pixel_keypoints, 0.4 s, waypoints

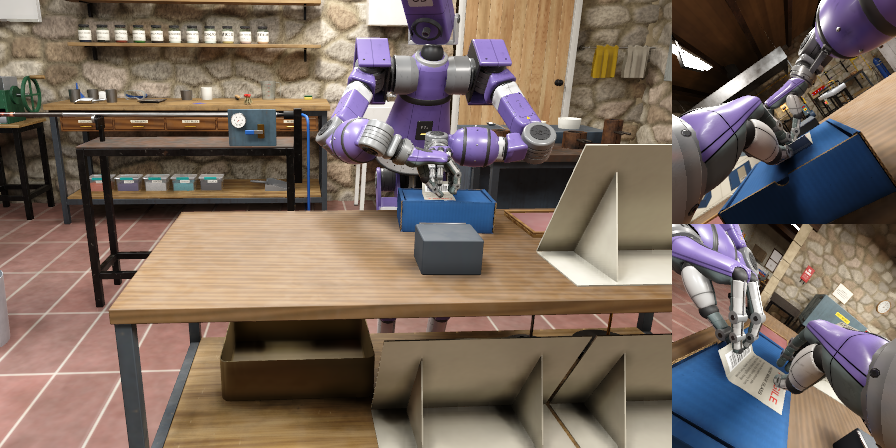R 270 -83 1369, 42 86 30, 91 -42 -7, 13, tips 15 33 124, 21 61 125, 4 61 125, -13 61 122. L 261 -111 1444, -6 88 -47, 5 47 88, 0, tips 15 -39 124, 24 -49 125, 6 -50 126, -10 -42 56. Base. Camera 416, 1 -96 -29

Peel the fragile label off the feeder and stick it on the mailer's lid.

R589386510599455510614446509t500500500m500499500 L597380500598441502599431497t501485495i497506498m499506497r500500500 B500500500
